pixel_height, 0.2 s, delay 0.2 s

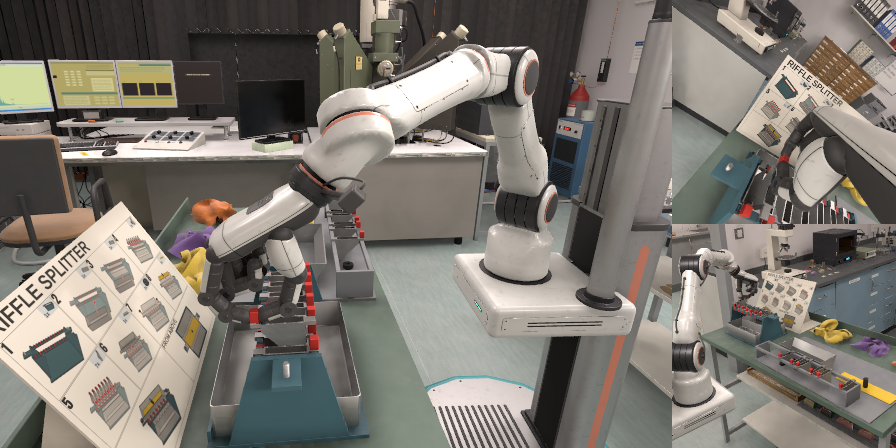R -110 332 510, -1 100 0, -100 -1 -8, 0, tips 25 51 154, 26 79 157, 9 64 89, -14 60 80, -31 59 73. Base. Camera 509, 0 35 94, 100 -1 0

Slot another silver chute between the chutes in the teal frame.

R257338151503500501500t502509496i501492497m500500500r500500500l501500500 B500500500
